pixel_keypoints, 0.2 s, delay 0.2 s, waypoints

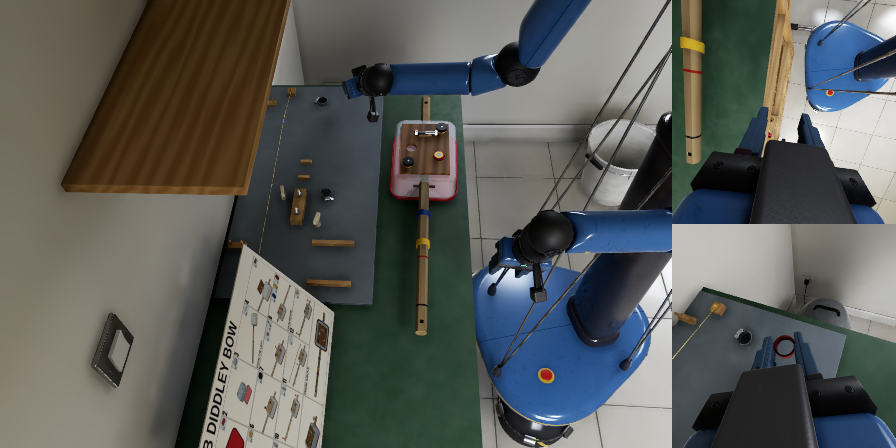R 47 -384 1619, -27 -15 95, 90 -38 20, 29. L 355 93 1209, -7 35 93, 99 13 2, 44. Base. Camera 1142, -8 -59 -80

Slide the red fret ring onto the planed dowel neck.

R533291443513310450527303449 L689539500683568500653562500 B501499500
